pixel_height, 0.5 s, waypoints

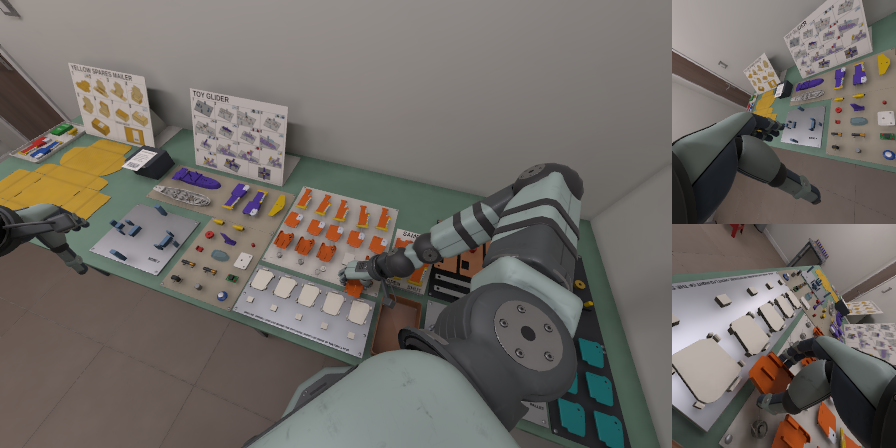R 54 700 284, -1 100 0, -95 0 31, 47, tips 13 7 105, 20 67 105, 5 67 105, -8 34 48. L -425 359 214, 0 100 0, 52 0 -85, 81, tips 13 10 103, 18 -89 104, 3 -89 105, -11 -90 102. Base. Head -31 54. Camera 748, 0 81 58, 100 0 0

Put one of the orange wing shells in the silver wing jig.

R358307037500500500485t501516499i499492499m500492498r500500500 L079244389500500500500 B500500500
